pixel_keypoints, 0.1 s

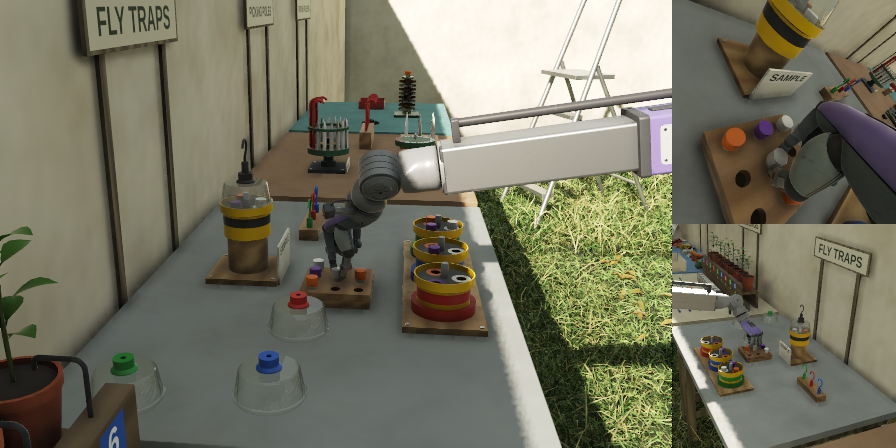R 5 84 1289, 0 95 30, -47 -27 84, 2, tips 15 33 121, 15 66 123, 6 35 85, -8 31 77, -18 32 68. Base. Camera 521, 0 -95 -30

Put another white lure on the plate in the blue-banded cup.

R502468499504564501500559497t501507498i502489498m500498496r500499496l502499496 B500500500
